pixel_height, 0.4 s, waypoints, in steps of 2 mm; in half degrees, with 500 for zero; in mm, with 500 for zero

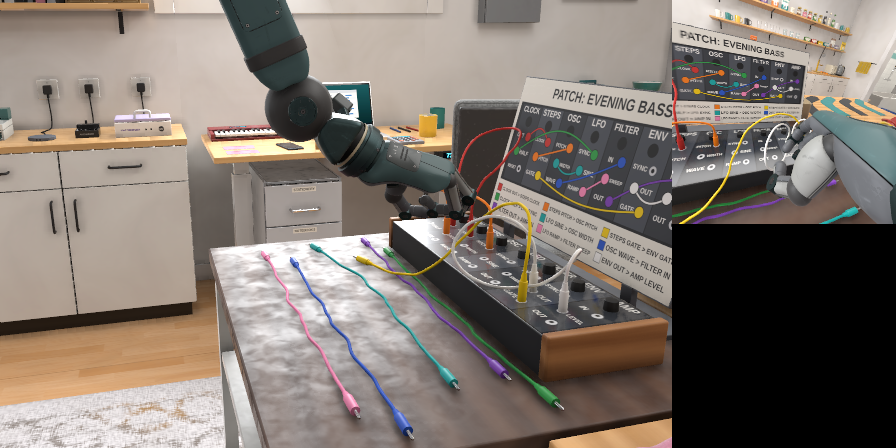R 128 234 820, 30 84 46, 92 -13 -37, 8, tips 18 31 106, 18 64 108, 6 44 74. Camera 1188, 0 28 96, 100 1 0

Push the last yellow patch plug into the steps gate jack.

R401205475470457511501t500500500i500500500m500500500
